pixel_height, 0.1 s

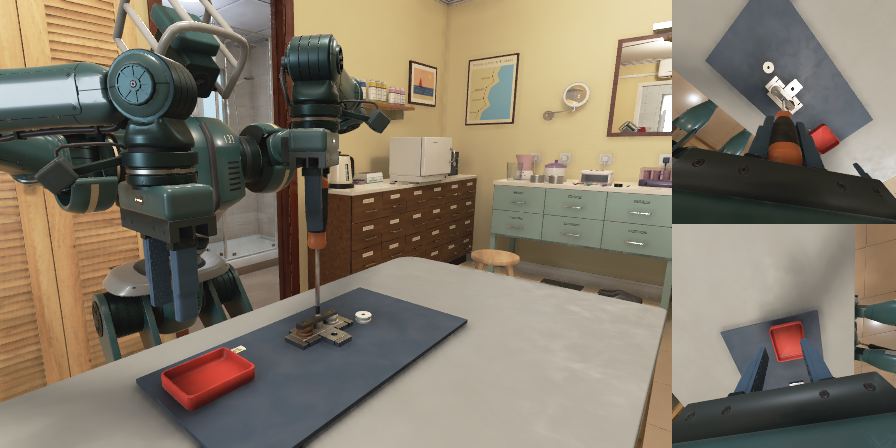R -169 156 389, 0 100 0, -74 0 68, 45. L -26 100 545, 1 100 -1, -15 -1 -99, 29. Base. Camera 279, 0 19 98, 100 0 0

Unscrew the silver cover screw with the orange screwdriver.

R172299123 L317221175499439501471 B500500500
